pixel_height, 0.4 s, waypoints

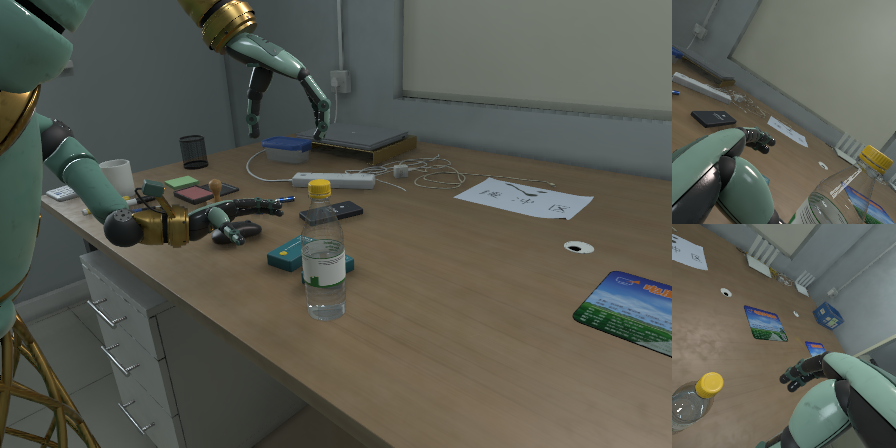R -66 117 569, -1 100 0, 98 0 -20, 71, tips 13 -2 104, 20 81 106, 5 81 106. L -122 278 655, 93 17 -31, -32 0 -95, 81, tips 13 25 95, 18 -103 95, 3 -105 96. Camera 421, -2 40 92, 100 4 0

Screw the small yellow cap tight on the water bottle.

done
